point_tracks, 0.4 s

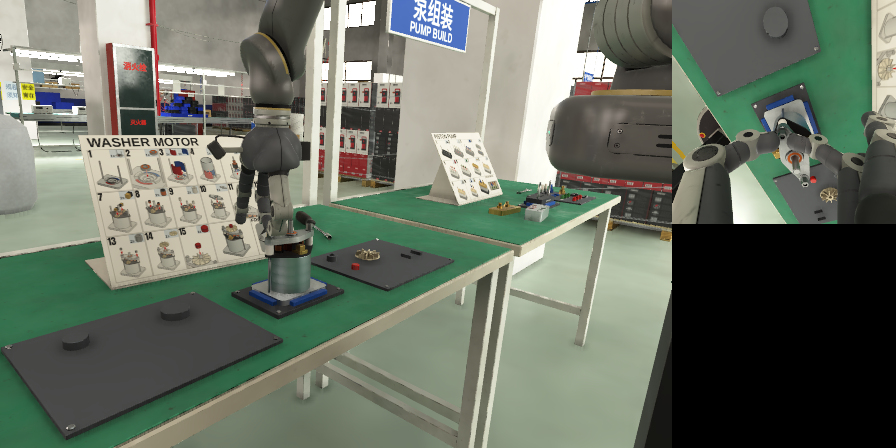R -111 12 776, -5 97 25, -39 -24 89, 8, tips 0 -17 158, 30 106 170, 0 14 160, -30 112 167. Base. Camera 328, 5 -97 -24
0: (270.7, 159.3, 0.747)
1: (272.0, 231.9, 0.764)
2: (267.8, 227.7, 0.789)
3: (0.000, -0.017, 0.158)
4: (0.030, 0.106, 0.170)
5: (0.000, 0.014, 0.160)
6: (-0.030, 0.112, 0.167)
base: (0.000, 0.000, 0.000)

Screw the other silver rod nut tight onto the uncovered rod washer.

0: (270.1, 159.6, 0.745)
1: (276.3, 231.2, 0.771)
2: (261.9, 229.2, 0.778)
3: (0.000, -0.014, 0.158)
4: (0.030, 0.122, 0.159)
5: (0.000, 0.012, 0.160)
6: (-0.030, 0.123, 0.159)
